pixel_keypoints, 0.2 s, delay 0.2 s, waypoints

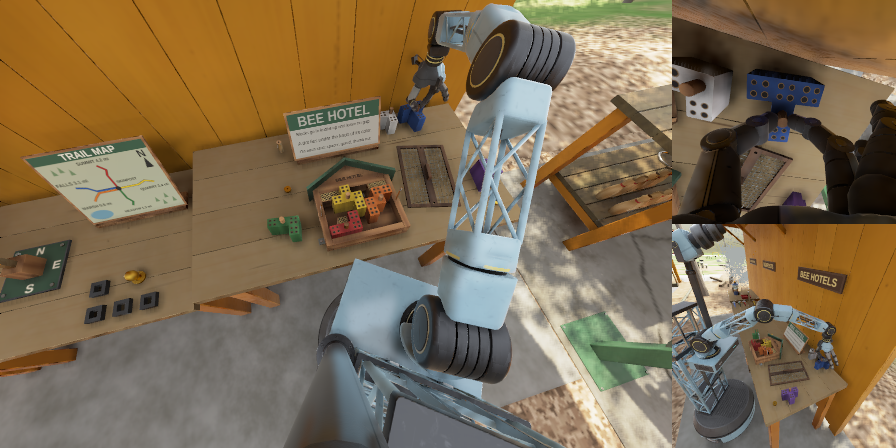R 356 -511 960, 5 39 92, 89 -44 14, 9, tips 0 -19 174, 30 115 165, 0 13 175, -30 115 165. Base. Camera 760, 0 -41 -91

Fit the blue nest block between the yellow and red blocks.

R595262455584308461586306459t500523490i500487509m500468483r500487508 B500500500
